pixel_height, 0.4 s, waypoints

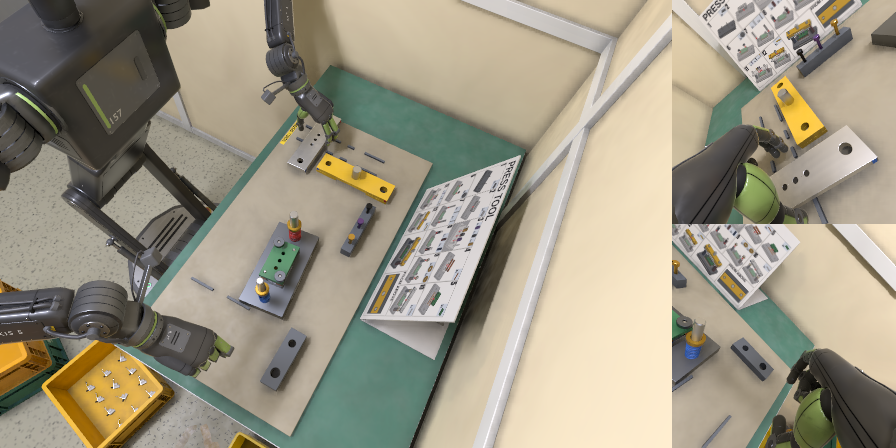R -190 790 152, 0 100 0, 96 0 -26, 26, tips 16 19 107, 17 75 108, 6 44 74, -10 40 66, -21 39 59. L 3 916 766, 0 100 0, -89 0 46, 74, tips 15 -2 124, 24 -91 126, 7 -91 125, -10 -40 66, -21 -40 59. Base. Camera 972, 6 88 46, 100 -7 0

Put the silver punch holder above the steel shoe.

R202347182t500500500i500500500m500500500r500500499l500500499 L314139029500501500501t500500500i500500500m500500500r500500499l500500500
